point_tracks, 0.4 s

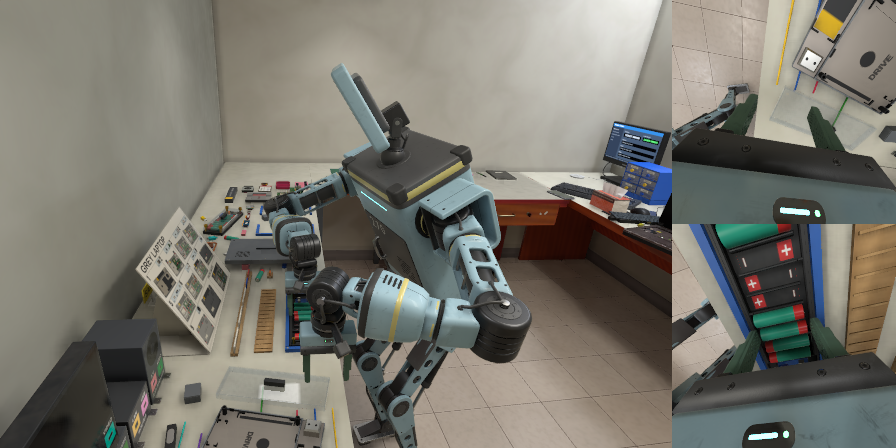R -94 256 1195, -4 92 39, -99 0 -11, 71. L -19 317 850, -3 92 39, -100 1 -10, 70. Base. Camera 1530, 4 -92 -39
0: (303.9, 274.0, 1.149)
1: (318.7, 308.8, 1.200)
2: (288.1, 309.6, 1.190)
10: (327.0, 326.5, 0.804)
11: (304.4, 374.2, 0.846)
12: (347.1, 372.2, 0.855)
base: (0.000, 0.000, 0.000)

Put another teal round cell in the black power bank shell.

0: (303.5, 267.1, 1.144)
1: (318.4, 302.4, 1.195)
2: (287.6, 303.0, 1.185)
